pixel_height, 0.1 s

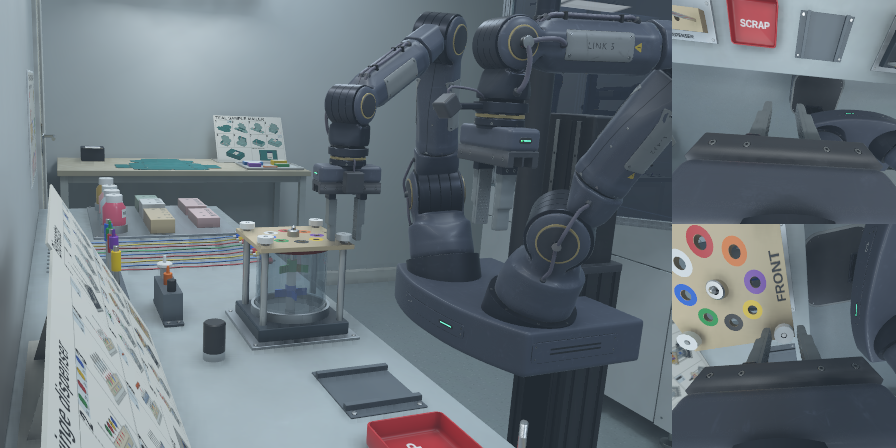R 26 241 1143, 0 100 0, 95 0 31, 37. L 212 152 865, 0 100 0, -39 0 92, 34. Base. Camera 432, 1 19 98, 100 -5 0

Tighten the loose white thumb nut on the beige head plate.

R343232191499448500500 L489217280500500500500 B500500500
